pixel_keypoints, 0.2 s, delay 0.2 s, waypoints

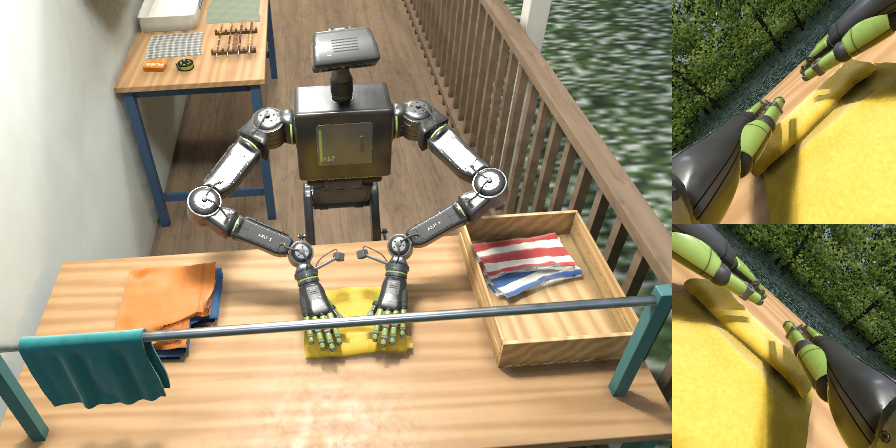R -25 293 1644, 14 90 40, 27 36 -89, 29, tips 55 104 75, 27 143 97, 4 153 102, -18 145 97, -40 123 85. L 129 281 1651, -6 91 41, 20 -39 90, 30, tips 55 -104 74, 27 -144 96, 4 -153 102, -17 -145 98, -40 -122 85. Base. Camera 2119, -3 -75 -66

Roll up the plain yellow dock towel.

R482606475485649485491668482t500501500i500501500r500500500l500500500 L553598475550641485548662482t500500500i499501501m500500500r500500499l499499499 B500500500
